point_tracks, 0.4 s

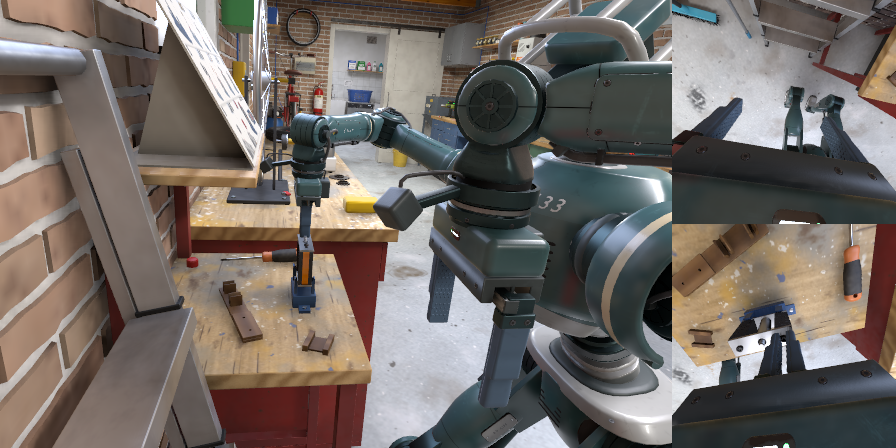R -66 13 896, -8 92 38, -13 -39 91, 8. L 114 109 383, -6 95 32, -13 -32 94, 110. Base. Camera 444, 6 -95 -32
0: (306.6, 174.2, 0.850)
1: (304.2, 231.7, 0.883)
2: (303.3, 226.4, 0.909)
10: (484.9, 217.3, 0.345)
11: (435.9, 307.1, 0.444)
12: (496.7, 394.2, 0.322)
base: (0.000, 0.000, 0.000)

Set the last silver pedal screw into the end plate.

0: (305.9, 174.2, 0.850)
1: (303.3, 231.0, 0.887)
2: (304.0, 227.2, 0.905)
10: (485.2, 217.3, 0.345)
11: (436.1, 307.1, 0.444)
12: (496.9, 394.2, 0.322)
